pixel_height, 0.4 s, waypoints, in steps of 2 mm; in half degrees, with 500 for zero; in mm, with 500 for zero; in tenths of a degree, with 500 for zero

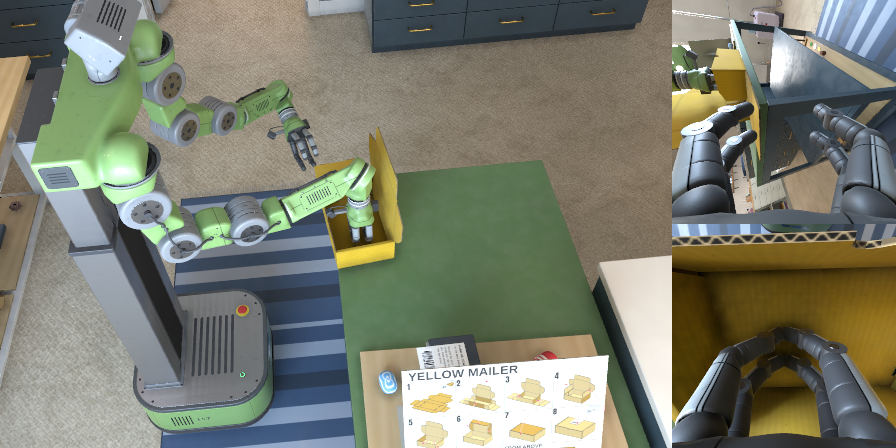R -8 1533 1194, 0 100 0, -20 0 98, 0, tips 19 -5 146, 18 5 146, -18 5 146, -18 -5 146. L -164 1565 1533, 39 38 -84, -16 92 35, 66, tips 18 40 147, 18 -42 146, -18 -41 147, -18 41 146. Base. Camera 2350, -4 78 63, 100 5 0

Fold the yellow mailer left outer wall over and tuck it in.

R359237404500500500500t500515492i500477488m500478488r500522489 L310168373499500500499t500500500i500500500m500500500r500500500 B500500500
